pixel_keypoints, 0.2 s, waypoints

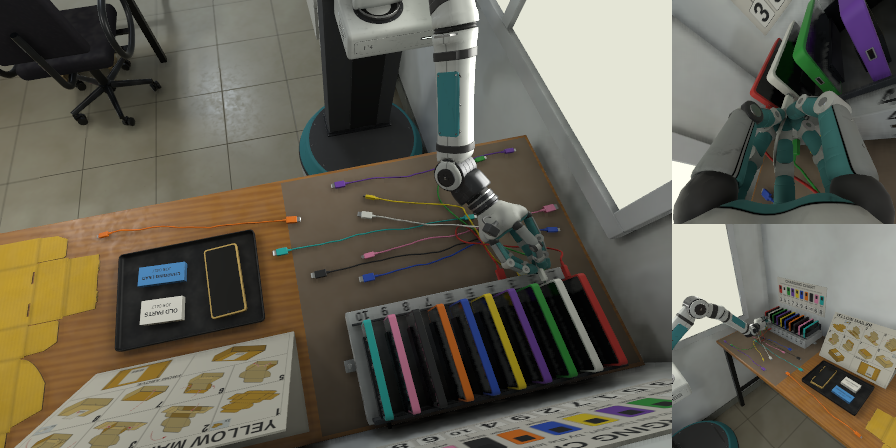R 411 81 695, 61 77 -18, 8 17 98, 0, tips 0 -10 144, 18 -6 140, 10 3 147, 1 1 148, -7 -3 150. Base. Camera 1599, -2 -39 -92

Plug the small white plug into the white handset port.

R660492494707559474696561511t500516490i489504494m475477476r517473475l535513473 B500500500
